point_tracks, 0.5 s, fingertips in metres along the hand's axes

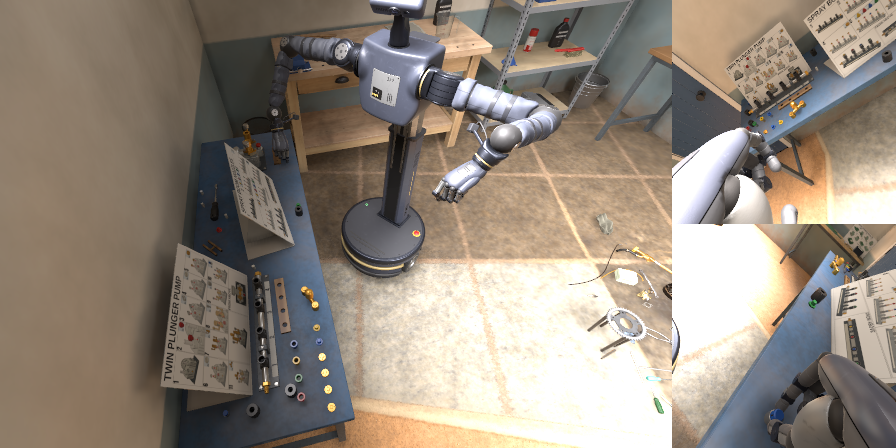R -250 -329 1618, 3 63 77, 25 74 -62, 2, tips 15 34 124, 16 58 125, 6 44 69, -10 40 61, -21 39 55. L 338 -76 960, 3 63 77, 94 -29 20, 23, tips 17 -21 106, 16 -73 108, 6 -44 74, -10 -40 66, -21 -39 60. Base. Camera 1860, -4 -63 -77
0: (281.7, 137.9, 1.525)
1: (285.2, 156.5, 1.625)
2: (285.9, 159.2, 1.611)
3 thumb: (0.015, 0.034, 0.124)
4 index: (0.016, 0.058, 0.125)
5 middle: (0.006, 0.044, 0.069)
6 ring: (-0.010, 0.040, 0.061)
7 little: (-0.021, 0.039, 0.055)
10: (458.6, 166.7, 0.868)
11: (454.1, 195.6, 0.964)
12: (441.7, 199.5, 0.956)
13 thumb: (0.017, -0.021, 0.106)
14 index: (0.016, -0.073, 0.108)
15 middle: (0.006, -0.044, 0.074)
16 ring: (-0.010, -0.040, 0.066)
17 little: (-0.021, -0.039, 0.060)
base: (0.000, 0.000, 0.000)

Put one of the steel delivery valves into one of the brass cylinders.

0: (281.0, 134.2, 1.509)
1: (284.6, 153.4, 1.608)
2: (285.2, 155.8, 1.596)
3 thumb: (0.016, 0.043, 0.121)
4 index: (0.018, 0.049, 0.122)
5 middle: (0.007, 0.044, 0.064)
6 ring: (-0.010, 0.041, 0.057)
7 little: (-0.021, 0.041, 0.052)
